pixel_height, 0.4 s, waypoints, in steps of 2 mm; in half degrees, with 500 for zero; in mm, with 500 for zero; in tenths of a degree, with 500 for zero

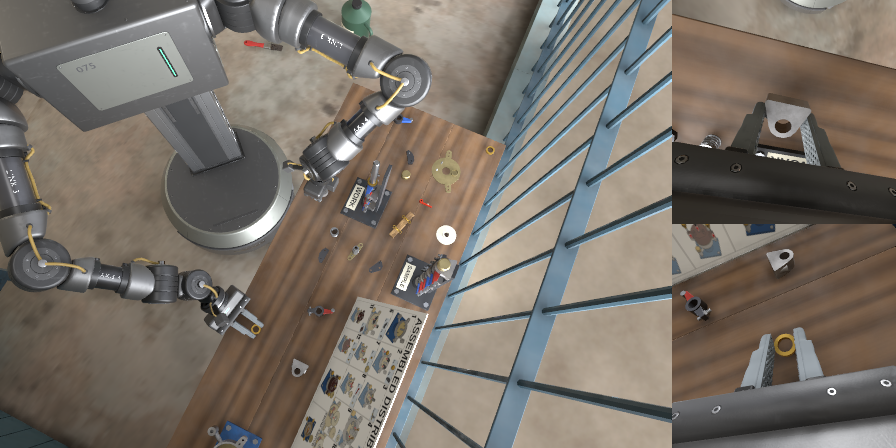R -214 1215 40, 62 64 -46, -60 0 -80, 23. L -42 1217 419, 0 100 -1, 43 1 90, 41. Base. Camera 2016, 0 97 25, 100 0 0

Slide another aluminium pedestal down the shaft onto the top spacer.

R218331446501499501478 L313187451501440500490 B500500500
